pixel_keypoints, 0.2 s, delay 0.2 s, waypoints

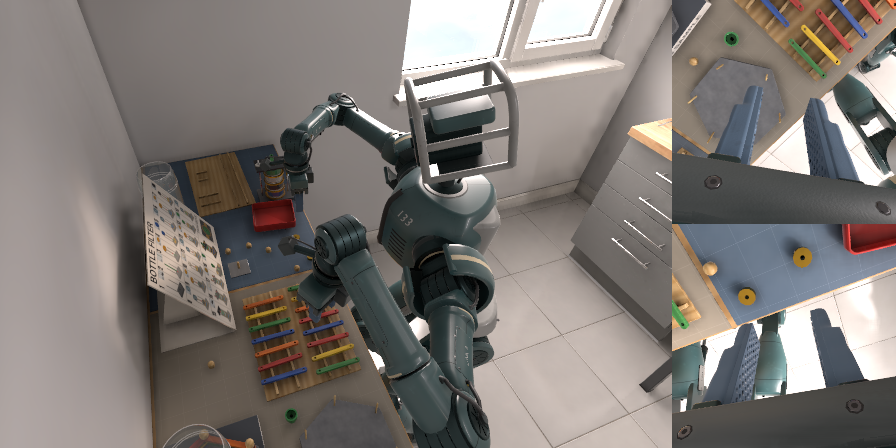R -110 -64 1214, -2 72 70, -20 -68 70, 40. L -24 155 763, -15 64 76, 63 -53 57, 32. Base. Camera 979, 2 -72 -69

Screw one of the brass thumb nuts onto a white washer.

R471464524474520522470500521 L495570501495610501476637500 B500500499
